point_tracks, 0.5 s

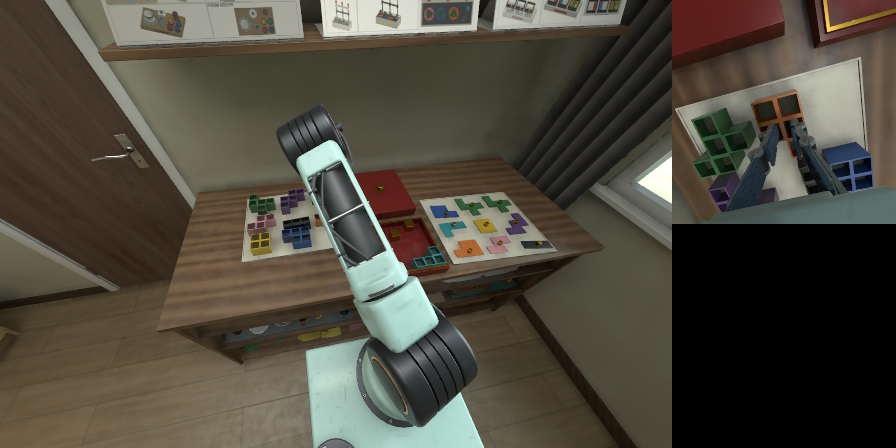R -38 -51 925, -1 64 77, 19 76 -63, 22. Base. Camera 733, 0 -64 -77
0: (325.0, 188.6, 0.833)
1: (325.0, 207.0, 0.938)
2: (326.7, 214.3, 0.912)
base: (0.000, 0.000, 0.000)

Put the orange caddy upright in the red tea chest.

0: (324.9, 188.7, 0.833)
1: (325.4, 208.9, 0.932)
2: (326.1, 212.4, 0.919)
